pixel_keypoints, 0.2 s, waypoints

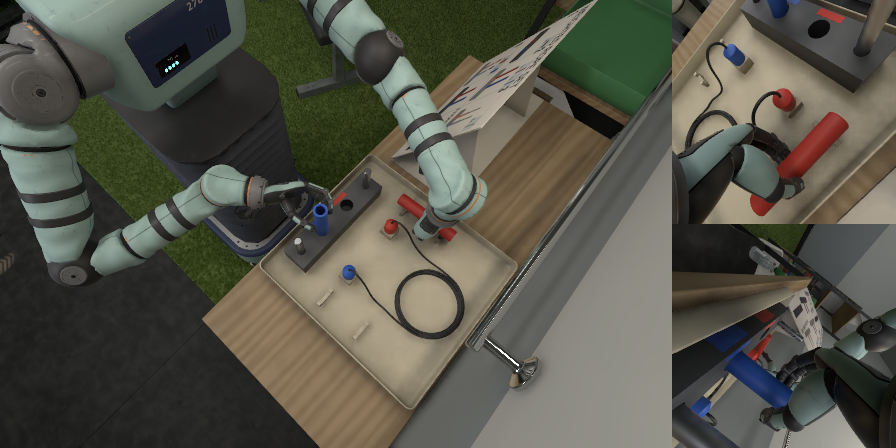R -34 -14 685, 72 69 -8, 69 -69 23, 38, tips 13 14 105, 20 64 105, 5 64 105. L 211 -7 756, 42 -13 90, 53 -77 -36, 23, tips 13 -22 104, 20 -58 105, 6 -58 105. Base. Camera 1469, -1 -36 -93

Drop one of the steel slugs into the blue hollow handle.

R440416451470500476493467476t499500500i500500500m500500500 L579494468597482474589497466t500492498i499505499m500504499 B500500500
